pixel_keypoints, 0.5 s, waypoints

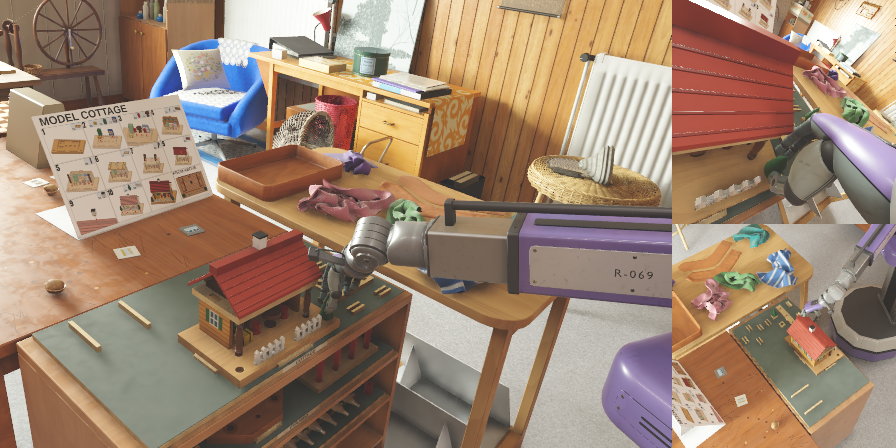R -14 150 1121, -26 87 42, -8 -45 89, 25, tips 15 27 122, 24 67 122, 6 68 123, -9 31 77, -18 31 67. Base. Camera 692, 10 -90 -43

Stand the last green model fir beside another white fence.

R530493490513581494512566489t500500500i500500500m500500500r500500501l500501503 B500500500
